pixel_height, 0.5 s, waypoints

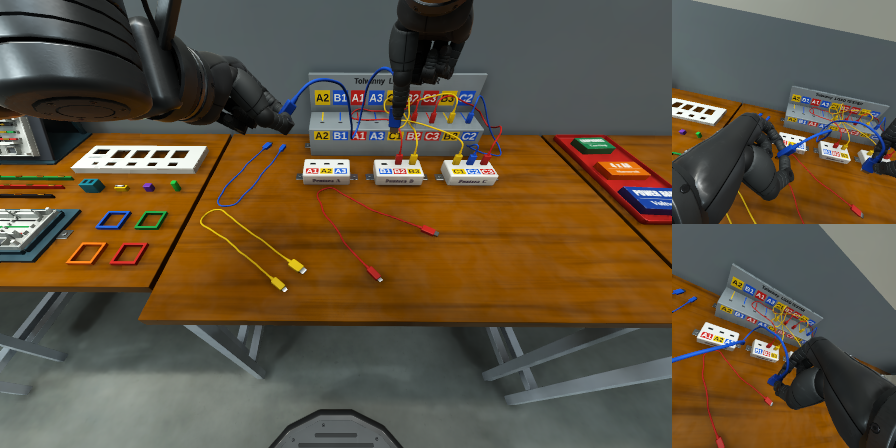R 88 153 342, 0 100 1, 34 -1 94, 0, tips 16 37 123, 16 57 124, 6 45 63, -10 43 56, -22 42 51. L -64 167 326, 64 71 31, 43 1 -90, 0, tips 17 -36 106, 19 -56 108, 6 -45 63, -10 -43 56, -22 -42 51. Base. Head 0 36. Camera 424, 0 76 65, 100 0 0

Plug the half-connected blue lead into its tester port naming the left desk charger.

R398106267499500500500t501507498i501492497m500499500r501499501l501499500 L289120253499500500500t502491496i502510494m500500500r500499500l500500500 B593499499 E499500
